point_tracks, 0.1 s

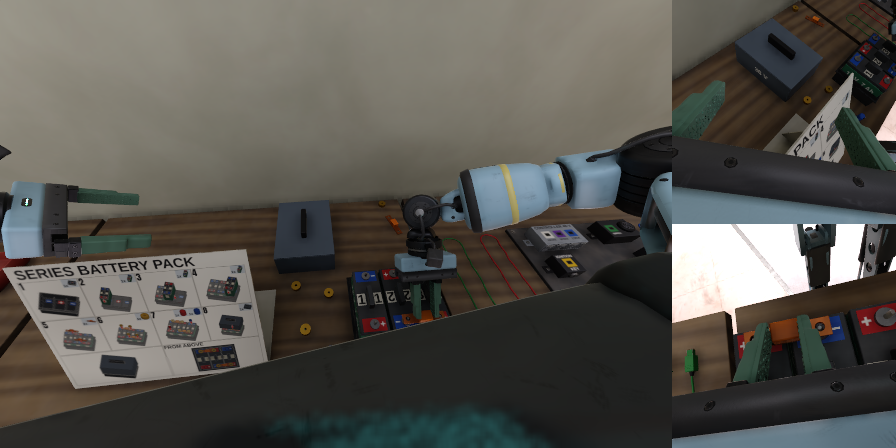R 189 182 470, 6 100 7, -100 6 -6, 27. L -340 -9 379, 64 -1 77, 62 60 -51, 110. Base. Camera 614, 0 -66 -75
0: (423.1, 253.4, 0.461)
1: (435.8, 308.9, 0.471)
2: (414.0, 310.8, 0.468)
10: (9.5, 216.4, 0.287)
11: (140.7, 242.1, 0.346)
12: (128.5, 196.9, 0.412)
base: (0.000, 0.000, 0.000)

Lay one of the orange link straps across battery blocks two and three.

0: (421.9, 255.2, 0.468)
1: (428.2, 310.3, 0.477)
2: (419.1, 311.2, 0.476)
